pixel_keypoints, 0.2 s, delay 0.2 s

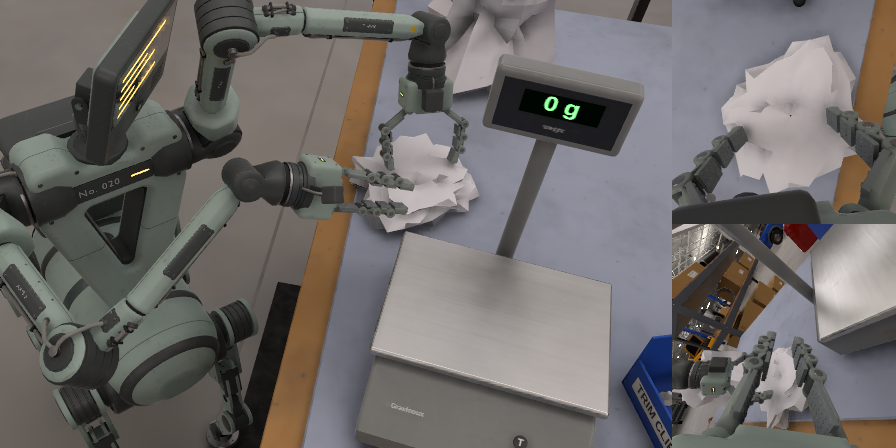R 93 -43 1105, 90 7 43, -23 92 33, 26. L 154 -103 1303, 1 89 45, -97 11 -20, 116. Camera 1920, 7 -68 -73

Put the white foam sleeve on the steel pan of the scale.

R497445509572438507563477509 L589325500543417507618424491
